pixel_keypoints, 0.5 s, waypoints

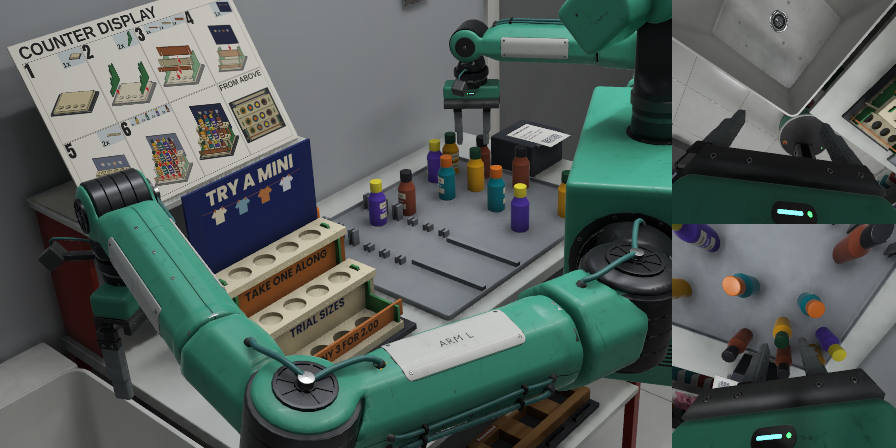R 285 -180 2051, 9 88 47, -98 -1 22, 43. L -228 163 1193, 8 88 46, 32 -46 83, 110. Base. Camera 939, -8 -88 -46

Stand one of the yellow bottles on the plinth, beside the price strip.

R635295501650379497622373504 L295572500337655500286747500 B500500500
